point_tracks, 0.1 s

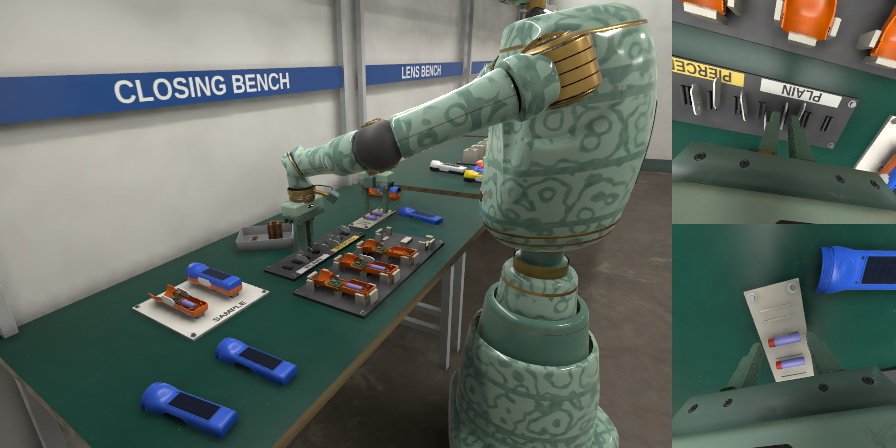R 131 -53 1318, 5 94 35, 81 16 -56, 60. L -76 52 1037, 6 94 34, -58 31 -75, 13. Base. Camera 452, -5 -94 -35
0: (374.3, 170.8, 1.276)
1: (364.5, 205.1, 1.340)
2: (385.9, 208.5, 1.295)
10: (301.5, 198.6, 0.996)
11: (301.5, 245.6, 1.025)
12: (309.6, 241.1, 1.050)
base: (0.000, 0.000, 0.000)

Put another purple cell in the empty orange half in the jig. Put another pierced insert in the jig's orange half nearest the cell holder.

0: (374.2, 172.8, 1.279)
1: (364.4, 207.0, 1.343)
2: (385.8, 210.4, 1.298)
10: (301.7, 202.2, 0.997)
11: (301.5, 248.9, 1.027)
12: (309.7, 244.3, 1.051)
